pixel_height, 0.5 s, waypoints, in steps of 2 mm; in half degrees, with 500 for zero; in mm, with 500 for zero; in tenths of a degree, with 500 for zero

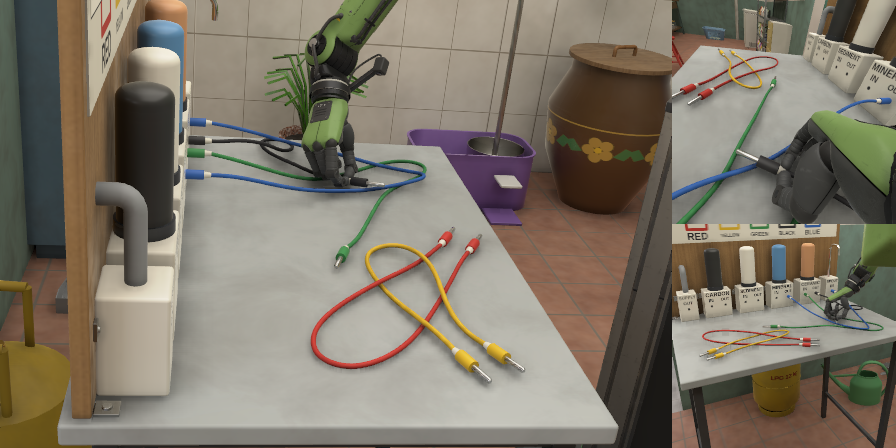R 65 534 1320, 36 92 -16, -41 0 -91, 0, tips 17 36 106, 19 53 108, 7 44 64, -10 41 57. Base. Camera 1317, 4 41 91, 100 -9 0

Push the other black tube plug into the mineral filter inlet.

R348166408494498485501t502518489i503484489m500501498r500502499 B500500500
